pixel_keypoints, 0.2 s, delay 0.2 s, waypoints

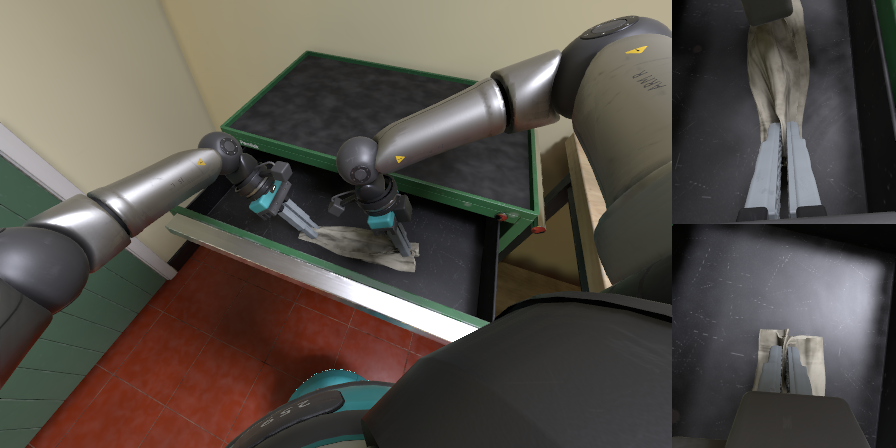R 140 49 522, 46 62 64, -26 78 -57, 4. L -50 14 548, 62 58 52, -25 79 -56, 5. Camera 1326, 0 -58 -81

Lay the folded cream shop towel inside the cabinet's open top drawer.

R548478501570519517567553485 L433455502471523487479494517
